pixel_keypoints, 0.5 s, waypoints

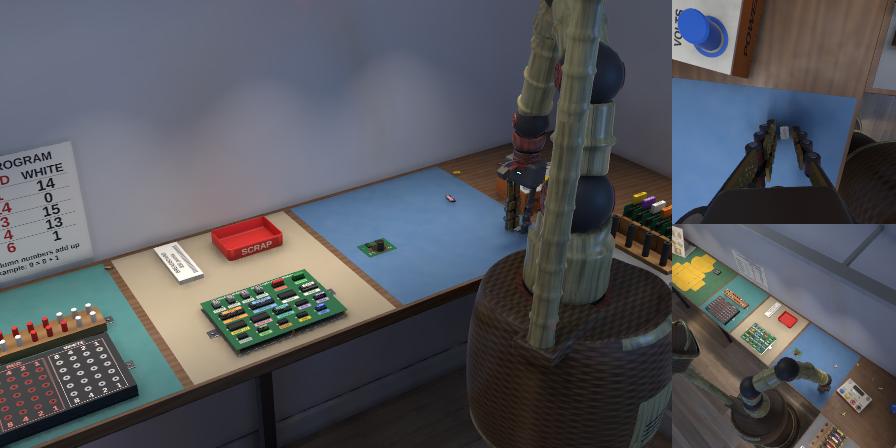R 462 -2 1965, 1 87 49, 64 37 -67, 25. Base. Camera 990, -1 -87 -49

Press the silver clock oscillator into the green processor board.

R685434500677495496683500504
